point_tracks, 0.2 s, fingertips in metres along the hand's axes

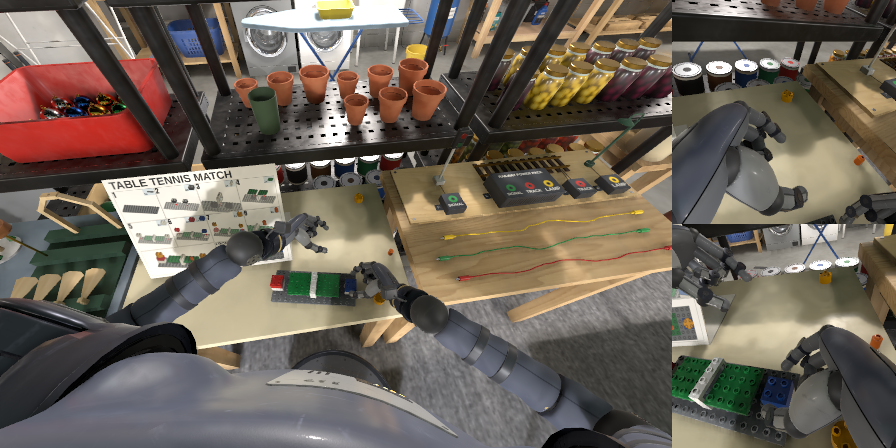R 49 160 663, -71 36 61, 8 -82 57, 29, tips 17 17 124, 15 77 125, 7 44 66, -10 42 58, -22 41 52. L -33 38 662, 74 40 54, -3 82 -57, 37, tips 15 -11 125, 15 -82 125, 6 -44 75, -10 -40 66, -22 -39 60. Camera 1454, 0 -56 -83
0: (390.1, 271.1, 0.589)
1: (352.7, 290.1, 0.649)
2: (353.4, 273.2, 0.677)
3 thumb: (0.017, 0.017, 0.124)
4 index: (0.015, 0.077, 0.125)
5 middle: (0.007, 0.044, 0.066)
6 ring: (-0.010, 0.042, 0.058)
7 little: (-0.022, 0.041, 0.052)
10: (285.6, 218.8, 0.597)
11: (322.3, 246.0, 0.646)
12: (323.6, 228.2, 0.678)
13 thumb: (0.015, -0.011, 0.125)
14 index: (0.015, -0.082, 0.125)
15 middle: (0.006, -0.044, 0.075)
16 ring: (-0.010, -0.040, 0.066)
17 little: (-0.022, -0.039, 0.060)

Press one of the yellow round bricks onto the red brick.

0: (396.0, 272.2, 0.561)
1: (355.3, 288.9, 0.625)
2: (358.8, 269.2, 0.657)
3 thumb: (0.016, 0.012, 0.124)
4 index: (0.015, 0.082, 0.125)
5 middle: (0.007, 0.043, 0.072)
6 ring: (-0.010, 0.041, 0.063)
7 little: (-0.021, 0.040, 0.056)
10: (300.7, 210.6, 0.618)
11: (335.8, 235.1, 0.672)
12: (334.5, 218.4, 0.704)
13 thumb: (0.015, -0.012, 0.125)
15 middle: (0.006, -0.044, 0.074)
17 little: (-0.021, -0.039, 0.059)
